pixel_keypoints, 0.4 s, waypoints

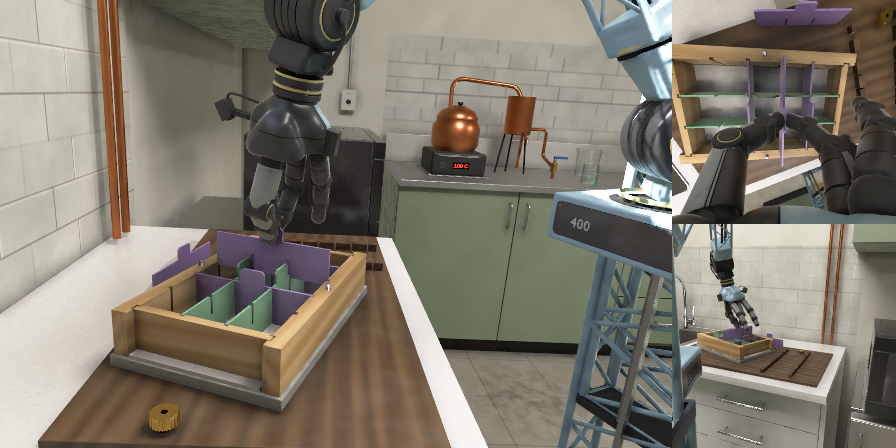R -86 2 664, -21 88 42, 35 -34 87, 0, tips 0 -10 175, 30 96 176, 0 10 177, -30 94 176. Camera 331, 6 -96 -26

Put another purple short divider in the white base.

R451390505432519502441509508t500521489i500500500m500465479r500500500
